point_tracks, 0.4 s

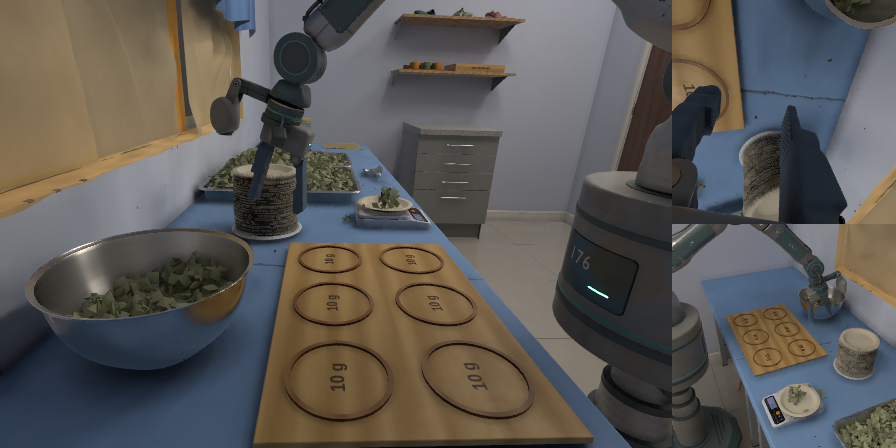R -146 -56 707, -36 86 37, -92 -40 4, 72. Base. Camera 342, 3 -94 -33
0: (276.7, 132.9, 0.663)
1: (279.8, 203.0, 0.705)
2: (235.2, 183.6, 0.708)
base: (0.000, 0.000, 0.000)

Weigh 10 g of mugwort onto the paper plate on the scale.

0: (241.3, 131.5, 0.575)
1: (248.3, 211.9, 0.618)
2: (192.4, 191.0, 0.610)
